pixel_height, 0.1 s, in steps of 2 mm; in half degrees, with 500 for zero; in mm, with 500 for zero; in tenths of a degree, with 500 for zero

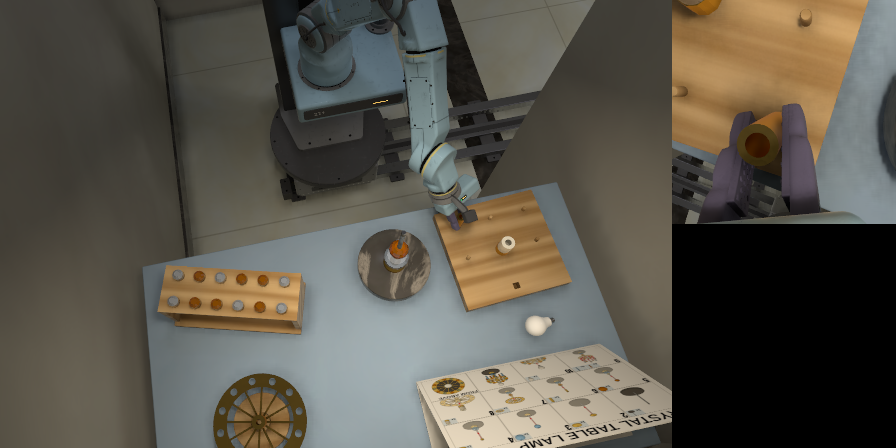R 257 1114 415, 38 81 -44, -75 0 -66, 17. Base. Camera 1947, -2 94 35, 100 2 0

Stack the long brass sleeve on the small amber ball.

R454220433500503500483 B500500500
